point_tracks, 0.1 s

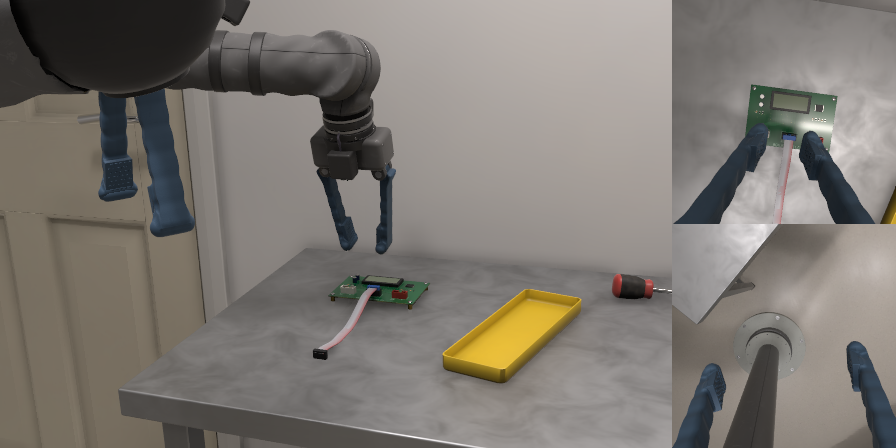R -164 -18 744, 5 96 29, 51 22 -83, 124. L 41 20 1211, 14 86 50, 91 8 -40, 34. Camera 459, -5 -96 -29
0: (125.0, 58.2, 0.710)
1: (115.8, 185.6, 0.804)
2: (172.3, 219.9, 0.684)
10: (353.1, 159.8, 1.151)
11: (383.2, 239.1, 1.200)
12: (346.6, 235.7, 1.222)

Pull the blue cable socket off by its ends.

0: (124.9, 58.2, 0.710)
1: (115.7, 185.5, 0.804)
2: (172.2, 220.1, 0.684)
10: (363.2, 182.1, 1.155)
11: (393.7, 259.0, 1.206)
12: (356.8, 255.9, 1.227)
